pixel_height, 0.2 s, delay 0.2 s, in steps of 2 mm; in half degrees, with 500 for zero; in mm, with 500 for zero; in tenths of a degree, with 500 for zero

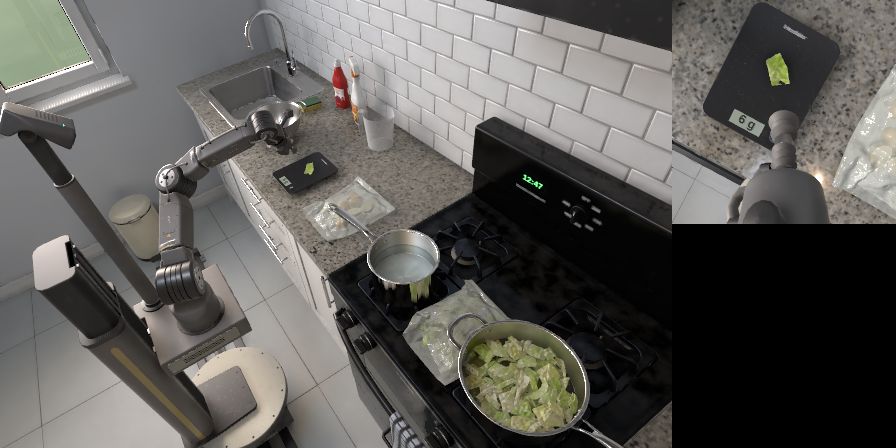R -271 854 1263, 26 84 48, 94 -12 -31, 40. Base. Camera 1927, -10 70 71, 99 14 0

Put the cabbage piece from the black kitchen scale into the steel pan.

R300156509484482500500
